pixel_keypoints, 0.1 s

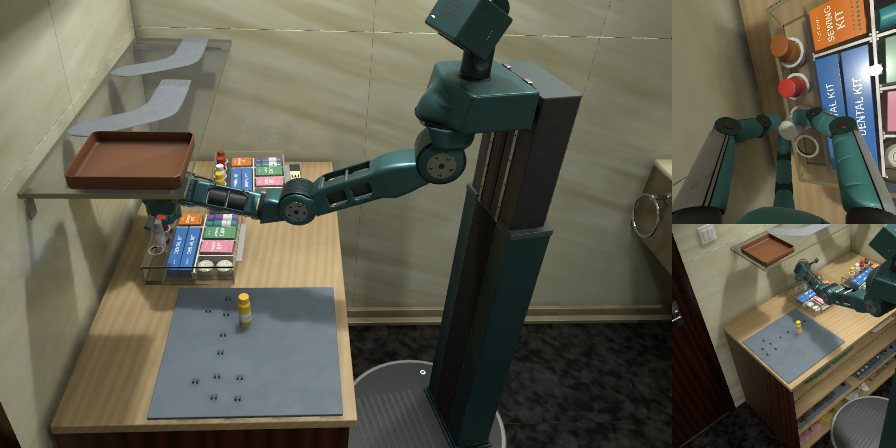R -485 -7 1556, -39 53 75, 63 75 -20, 20, tips 0 -13 150, 18 10 152, -18 10 151. Base. Camera 1014, 4 -82 -57

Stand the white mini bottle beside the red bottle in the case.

R327460502318492501323503503t500501500i492496497m508496497
